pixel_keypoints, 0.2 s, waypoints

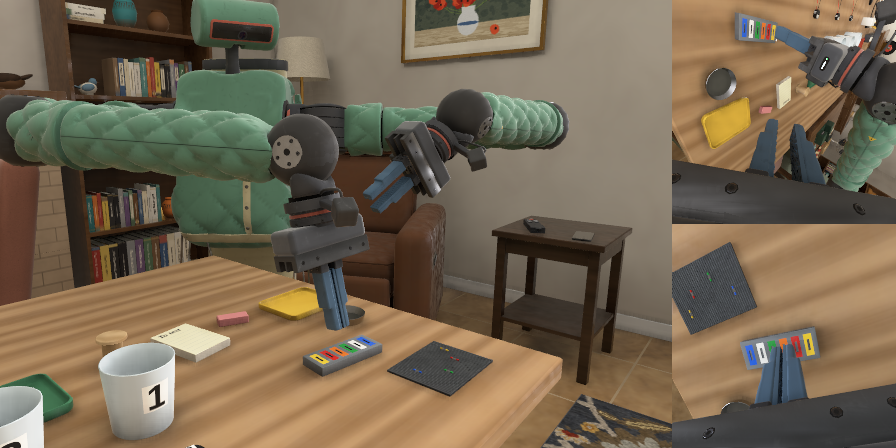R 1 116 615, 20 98 9, -77 21 -61, 1. L 60 -38 741, -70 65 -30, -48 -74 -48, 15. Camera 297, 0 -98 -20

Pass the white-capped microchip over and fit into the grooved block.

R490511513512650506497658500 L591388500534447500544474500
